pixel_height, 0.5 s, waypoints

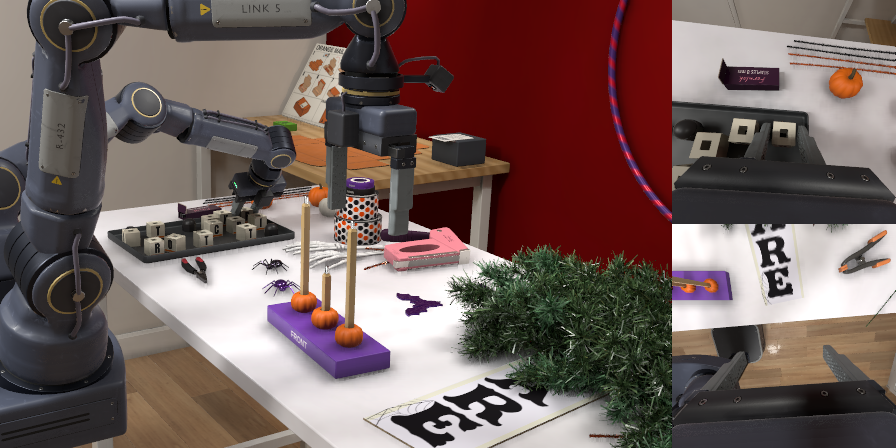R 41 268 997, 0 100 0, 54 0 -84, 110. L -189 543 1985, -36 77 53, 83 0 56, 38. Base. Camera 571, 1 27 96, 100 -3 0

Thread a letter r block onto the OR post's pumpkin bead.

R365209303 L243211027500500500490
